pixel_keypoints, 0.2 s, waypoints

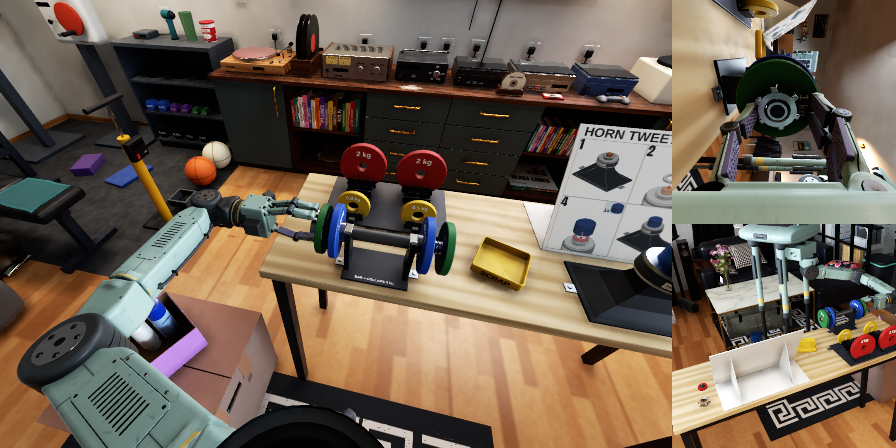R -56 1 627, 97 15 -16, 0 -73 -68, 66. Base. Camera 1350, 0 -72 -70

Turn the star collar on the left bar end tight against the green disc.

R427469514479503518476456512 B500500500
